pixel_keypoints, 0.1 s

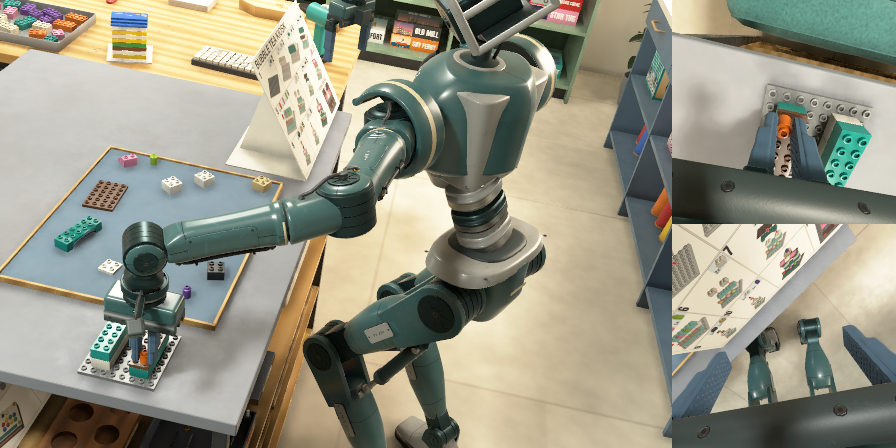R 22 -402 1877, -13 81 56, 66 -35 66, 110. L -300 203 1271, -13 81 57, -97 -22 8, 14. Base. Camera 979, 13 -81 -57

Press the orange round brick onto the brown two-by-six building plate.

R516166500 L309607499301690499318696499
